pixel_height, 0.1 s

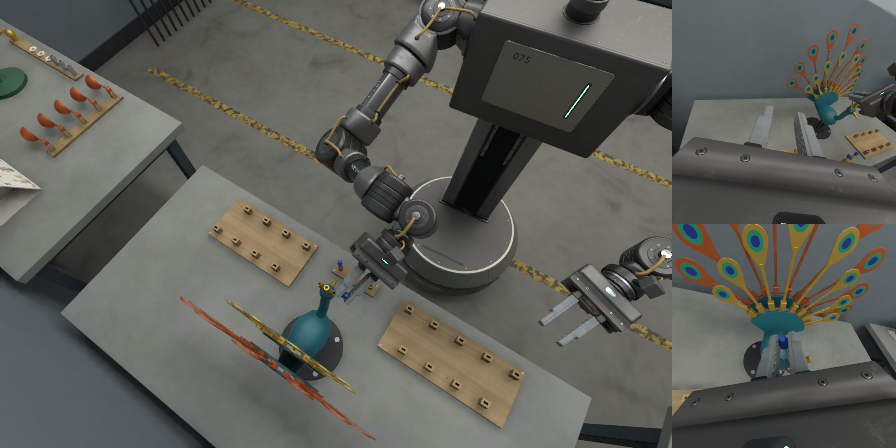R -9 741 203, -69 42 -58, -71 -53 46, 13. L 357 684 120, -83 20 -53, -54 0 84, 30. Base. Camera 1031, -3 90 44, 100 4 0

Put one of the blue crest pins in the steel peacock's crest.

R344293289500501501496 L554329346
